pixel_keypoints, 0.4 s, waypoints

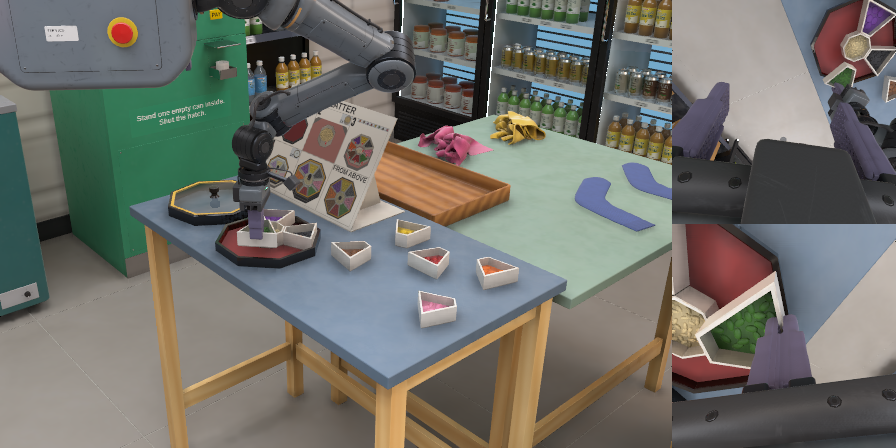R -176 19 1696, -1 90 43, -12 42 -90, 2. L -372 -344 1646, 0 91 42, 100 -4 9, 94. Base. Camera 1674, 0 -91 -42

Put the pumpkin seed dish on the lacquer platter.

R419440503421512501420517504 L322176500 B500500500
